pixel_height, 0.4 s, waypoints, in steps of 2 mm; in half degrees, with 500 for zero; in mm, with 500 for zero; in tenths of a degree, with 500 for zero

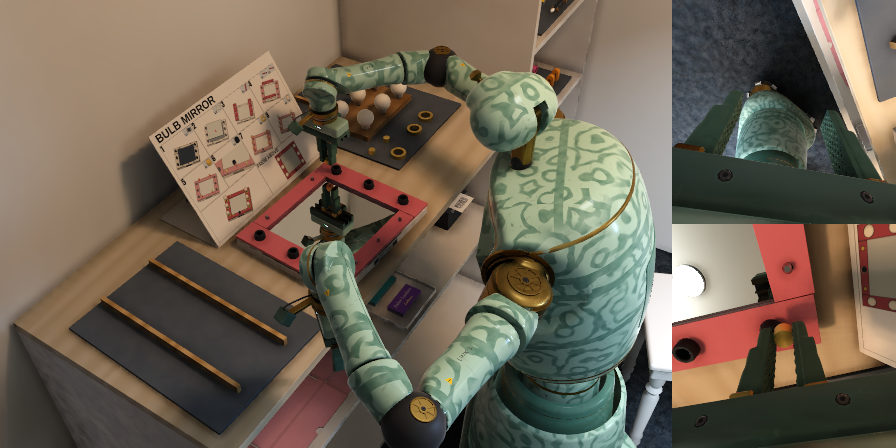R -80 1171 1504, 2 100 0, -79 1 62, 17. L -62 1100 864, -1 100 1, -25 -1 97, 72. Base. Camera 2029, -4 68 73, 100 5 0

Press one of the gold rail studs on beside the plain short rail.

R317165428500500501483 L332346465
